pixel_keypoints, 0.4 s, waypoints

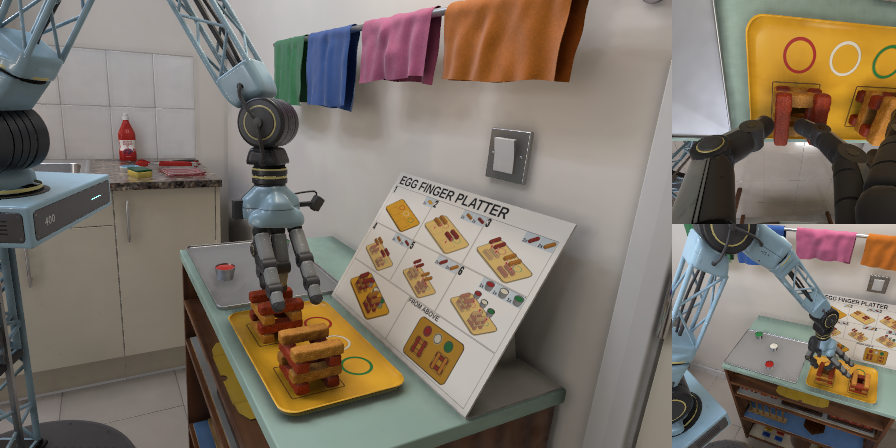R -115 104 832, -2 98 21, 45 20 -87, 24, tips 0 -25 176, 30 125 157, 0 23 178, -30 120 161. Camera 1277, 5 -96 -27

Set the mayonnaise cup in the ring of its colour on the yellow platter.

R435460506429552514441566496t500489500i500501499m500510500r500502498
